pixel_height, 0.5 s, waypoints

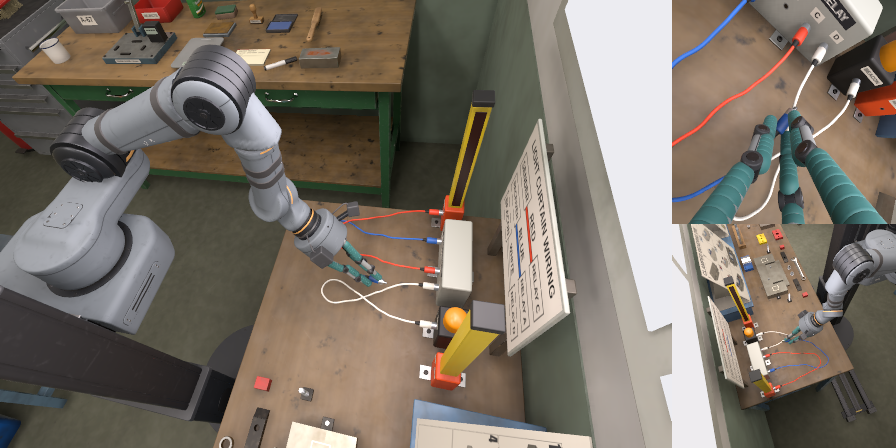R -14 730 328, 58 79 -22, 73 -62 -28, 17. Base. Camera 794, -11 83 54, 99 13 0

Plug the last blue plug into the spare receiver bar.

R371275087500499500492 B500500500
